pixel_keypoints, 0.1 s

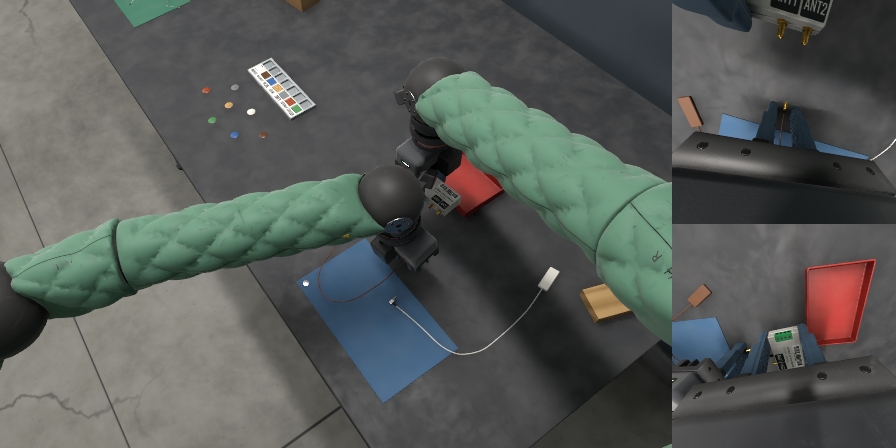R 152 -64 892, 9 53 84, 75 -59 29, 39. L 116 54 889, 22 42 88, 65 61 -45, 19. Camera 802, -9 -53 -84

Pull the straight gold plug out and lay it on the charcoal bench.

R596368500581453501602427498 L561503500579561498560536501
